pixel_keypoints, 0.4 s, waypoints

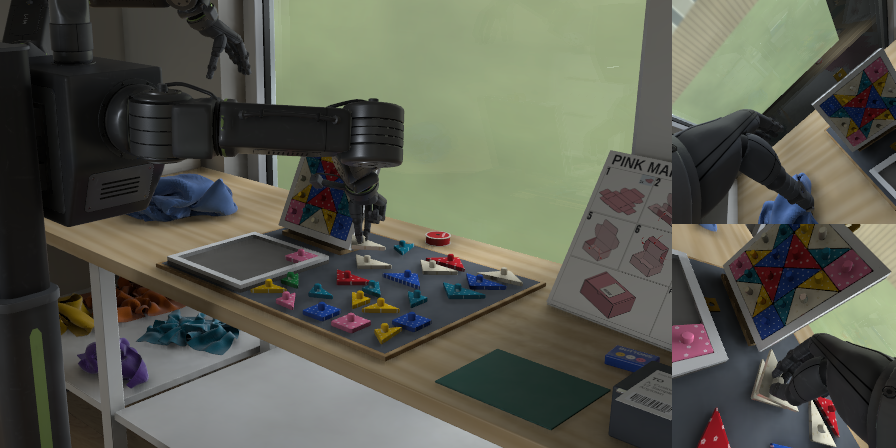R 50 23 1793, 1 95 30, 26 -29 92, 6, tips 13 28 105, 20 45 105, 5 47 106, -8 35 50, -18 33 46. L -227 -321 1928, 0 96 29, -71 21 -68, 81, tips 13 10 103, 18 -89 104, 3 -90 105, -11 -90 102, -24 -88 86. Base. Camera 624, 0 -96 -29

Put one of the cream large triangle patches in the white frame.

R468429500467519502470514499t501509498i499497499m499494498r499501498l500501498 L391186500374276500411269500 B500500500
